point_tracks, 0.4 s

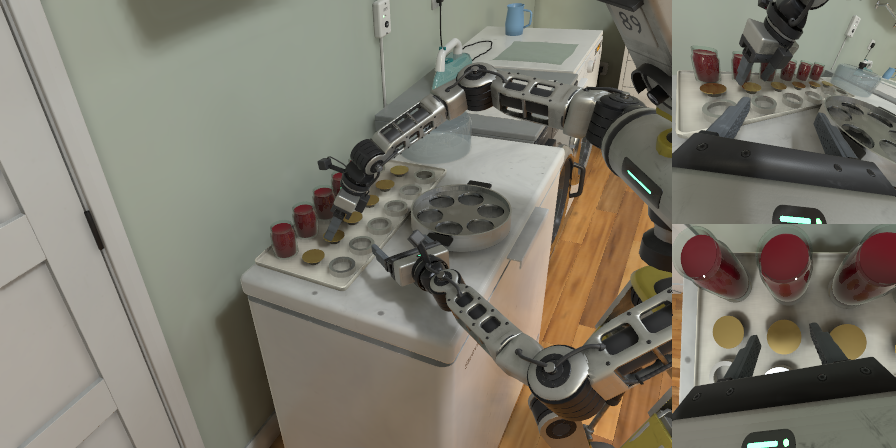R -5 4 1338, -36 72 60, 26 -54 80, 69. L 131 42 1203, -37 -38 85, 92 -30 26, 90. Base. Camera 1619, -10 -84 -54
0: (351.9, 186.8, 1.267)
1: (328.0, 235.2, 1.303)
2: (337.8, 215.0, 1.374)
10: (424.3, 267.6, 1.102)
11: (418.7, 234.6, 1.218)
12: (373.2, 250.2, 1.189)
base: (0.000, 0.000, 0.000)

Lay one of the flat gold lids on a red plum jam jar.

0: (352.2, 187.1, 1.266)
1: (328.3, 235.4, 1.302)
2: (337.9, 215.2, 1.373)
10: (421.6, 268.8, 1.145)
11: (415.5, 236.7, 1.261)
12: (371.8, 251.8, 1.230)
